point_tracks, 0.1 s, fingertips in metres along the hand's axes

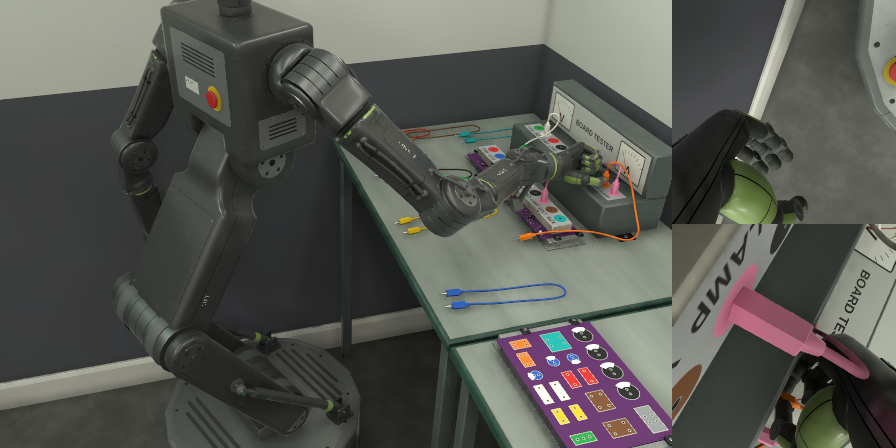R 597 -99 1523, 93 33 -16, 32 -53 79, 0, tips 17 38 107, 18 58 111, 7 45 63, -10 43 56, -22 42 51. L -512 244 1859, -33 92 -20, 5 -20 -98, 36, tips 15 -21 124, 21 -72 126, 4 -73 125, -12 -73 122, -27 -75 109. Base. Camera 1668, -1 -83 -55
0: (553.6, 160.8, 1.541)
1: (607.3, 180.0, 1.515)
2: (607.3, 175.7, 1.531)
3 thumb: (0.017, 0.038, 0.107)
4 index: (0.018, 0.058, 0.111)
5 middle: (0.007, 0.045, 0.063)
6 ring: (-0.010, 0.043, 0.056)
7 little: (-0.022, 0.042, 0.051)
10: (160.5, 272.2, 1.883)
11: (141.4, 313.6, 1.831)
12: (145.9, 315.0, 1.886)
13 thumb: (0.015, -0.021, 0.124)
14 index: (0.021, -0.072, 0.126)
15 middle: (0.004, -0.073, 0.125)
16 ring: (-0.012, -0.073, 0.122)
17 little: (-0.027, -0.075, 0.109)
base: (0.000, 0.000, 0.000)

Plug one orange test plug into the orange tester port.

0: (553.6, 160.1, 1.541)
1: (607.4, 179.5, 1.514)
2: (607.4, 174.6, 1.532)
3 thumb: (0.017, 0.035, 0.107)
4 index: (0.018, 0.062, 0.111)
5 middle: (0.007, 0.045, 0.062)
7 little: (-0.022, 0.042, 0.050)
10: (160.5, 272.3, 1.883)
11: (141.4, 313.6, 1.831)
12: (145.9, 315.1, 1.887)
13 thumb: (0.015, -0.021, 0.125)
17 little: (-0.027, -0.076, 0.110)
